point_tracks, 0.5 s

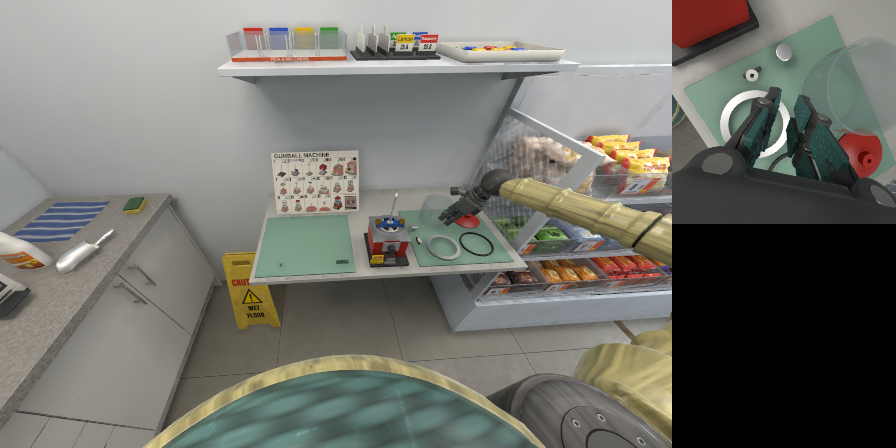R 456 -26 919, -28 47 84, 65 -55 53, 19. Base. Head -14 44. Camera 765, 0 -72 -70
0: (469.0, 200.4, 0.818)
1: (444.3, 219.3, 0.908)
2: (448.0, 214.2, 0.929)
base: (0.000, 0.000, 0.000)
head: (-0.242, 0.768)

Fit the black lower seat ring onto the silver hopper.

0: (503.4, 227.4, 0.813)
1: (471.1, 239.7, 0.904)
2: (474.3, 234.4, 0.925)
